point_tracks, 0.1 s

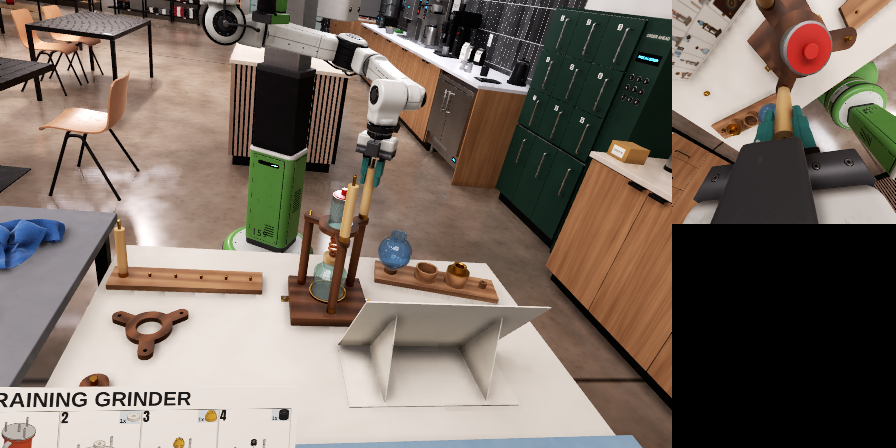R 92 -118 1202, -15 87 46, -92 -29 26, 25. Base. Camera 818, 15 -87 -47
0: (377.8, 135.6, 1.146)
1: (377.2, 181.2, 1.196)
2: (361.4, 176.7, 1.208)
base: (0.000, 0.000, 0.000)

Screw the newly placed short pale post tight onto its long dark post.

0: (377.7, 135.4, 1.145)
1: (371.7, 180.2, 1.194)
2: (366.6, 177.4, 1.207)
